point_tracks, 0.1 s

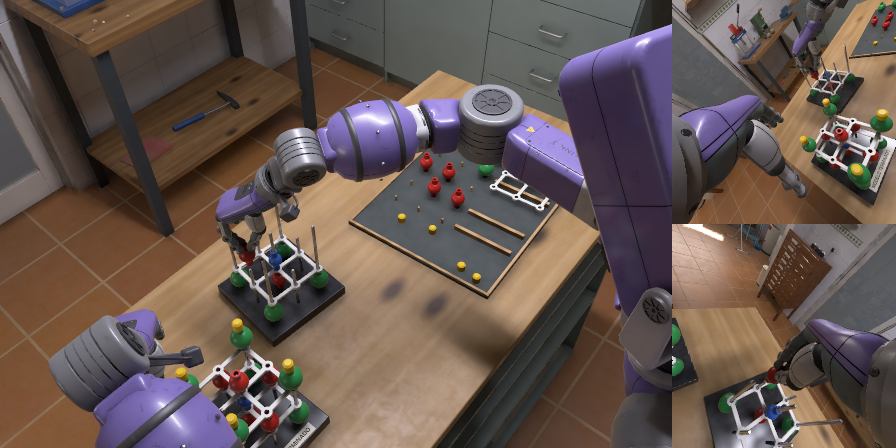R -157 35 1060, 1 68 73, -99 -9 10, 2, tips 15 37 124, 24 54 125, 6 56 125, -10 43 56. L -231 191 802, 6 68 73, 30 68 -67, 96, tips 15 12 123, 21 -106 124, 4 -106 125, -13 -107 122. Base. Camera 978, -6 -68 -73
0: (234.8, 193.7, 0.972)
1: (250.4, 244.1, 1.059)
2: (237.7, 242.8, 1.062)
3: (0.015, 0.037, 0.124)
4: (0.024, 0.054, 0.125)
5: (0.006, 0.056, 0.125)
6: (-0.010, 0.043, 0.056)
10: (130.5, 316.5, 0.715)
11: (162.7, 408.8, 0.763)
12: (153.3, 333.5, 0.841)
13: (0.015, 0.012, 0.123)
14: (0.021, -0.106, 0.124)
15: (0.004, -0.106, 0.125)
16: (-0.013, -0.107, 0.122)
base: (0.000, 0.000, 0.000)

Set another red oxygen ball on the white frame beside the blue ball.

0: (235.1, 196.0, 0.976)
1: (249.8, 245.9, 1.063)
2: (238.5, 244.8, 1.065)
3: (0.016, 0.046, 0.121)
4: (0.022, 0.049, 0.123)
5: (0.006, 0.051, 0.123)
6: (-0.010, 0.042, 0.057)
10: (130.2, 317.2, 0.715)
11: (162.6, 409.4, 0.764)
12: (153.2, 334.1, 0.841)
